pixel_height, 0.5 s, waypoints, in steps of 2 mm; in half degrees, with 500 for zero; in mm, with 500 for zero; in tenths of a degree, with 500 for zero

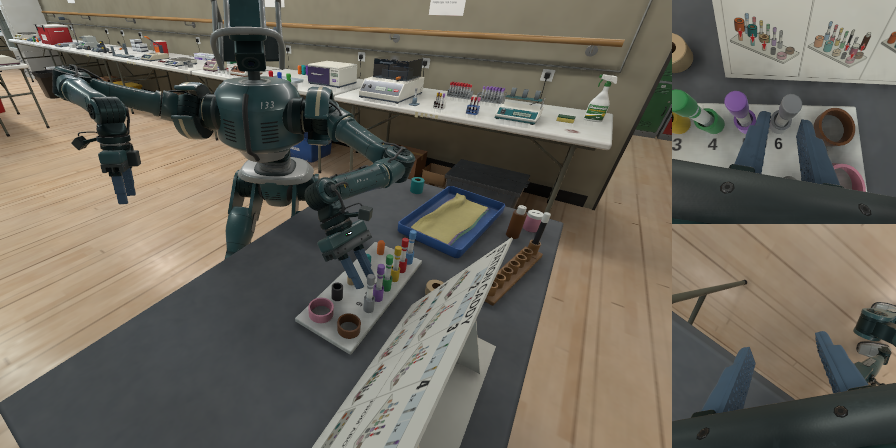R -538 420 772, -1 98 -18, -25 17 95, 60. L 68 505 555, 45 76 -46, -72 1 -69, 27. Base. Camera 1333, 1 55 84, 100 -1 0

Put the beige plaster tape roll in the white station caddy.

L365262437
